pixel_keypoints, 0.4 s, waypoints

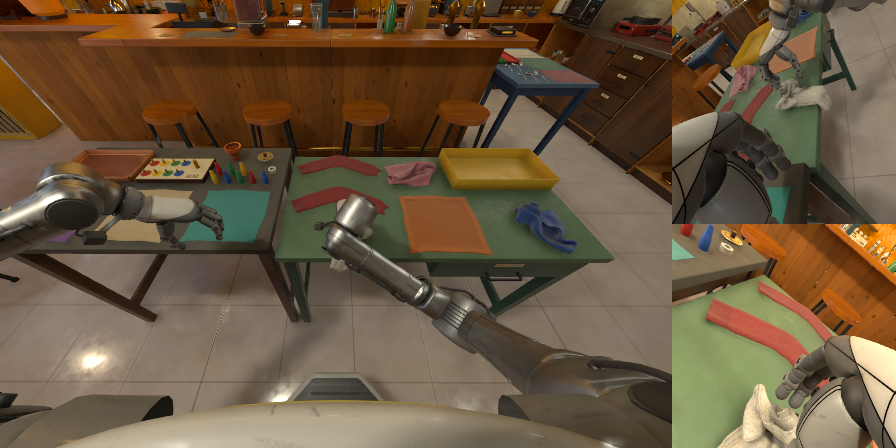R 22 12 717, 0 58 81, -6 -81 58, 56, tips 13 15 134, 25 87 136, 6 88 135, -12 88 132. L -342 41 562, 0 64 77, -87 38 -32, 69, tips 12 -8 134, 25 -94 135, 7 -93 135, -11 -94 131. Base. Head 0 50. Camera 1457, 0 -64 -77

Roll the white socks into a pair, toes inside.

R503485479504543459502508482t499493500i500507500m500506500r500506500 L337473500344535498384511502t500500500i500500500m500500500r500500500 B500500500
